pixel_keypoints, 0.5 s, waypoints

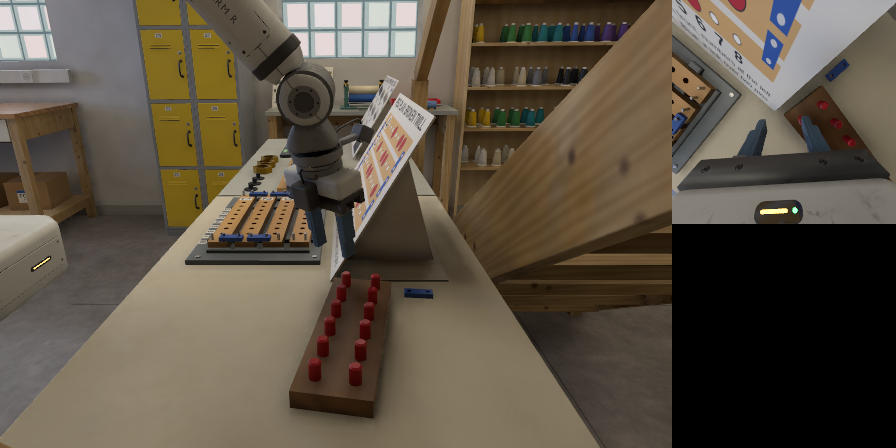R -4 28 686, 15 86 48, 72 24 -65, 50. Camera 348, -1 -94 -35

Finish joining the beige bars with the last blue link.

R571440414545540428594546473
